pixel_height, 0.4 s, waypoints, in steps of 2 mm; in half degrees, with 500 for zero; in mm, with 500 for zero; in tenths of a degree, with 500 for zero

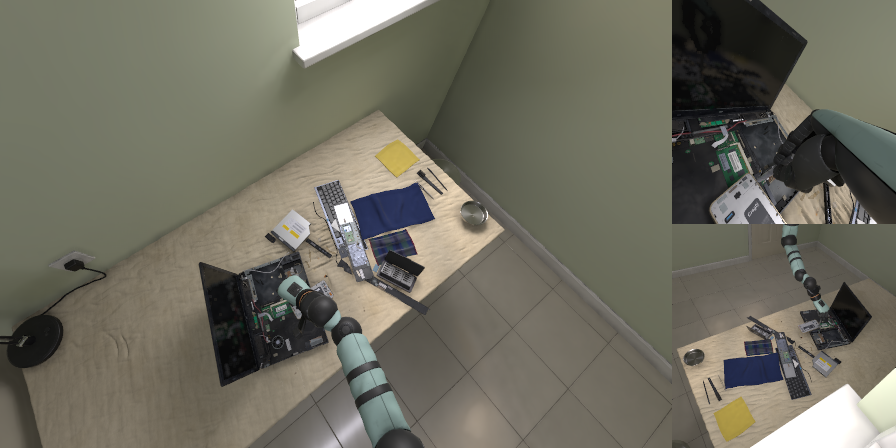R -148 896 112, -8 100 4, -80 -8 59, 0, tips 14 38 124, 21 53 125, 5 51 124, -12 43 55, -28 40 51. Base. Camera 1777, 0 93 38, 100 0 0

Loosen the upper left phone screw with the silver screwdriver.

R290294440501559499500t502516494i499488495m500494497r500499501l500500500 B500500500
